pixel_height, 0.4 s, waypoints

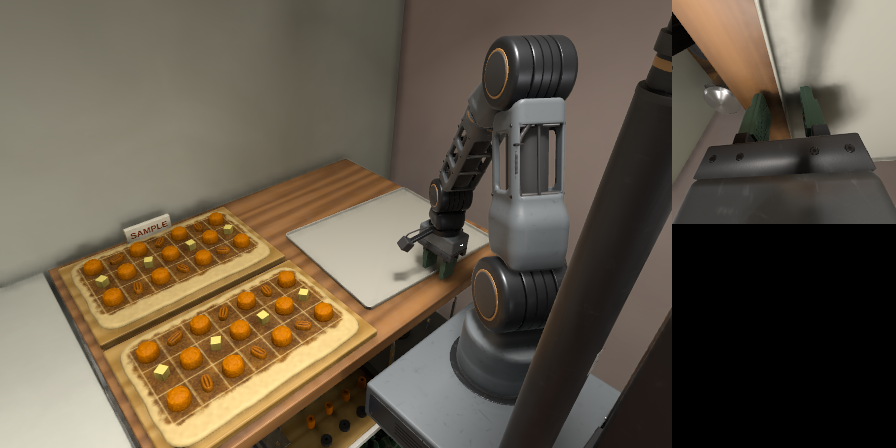R 240 649 799, 0 100 -1, -60 1 80, 39. Base. Camera 670, 1 56 83, 100 -1 0

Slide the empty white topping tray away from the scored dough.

R437266019500500500461 B500500500
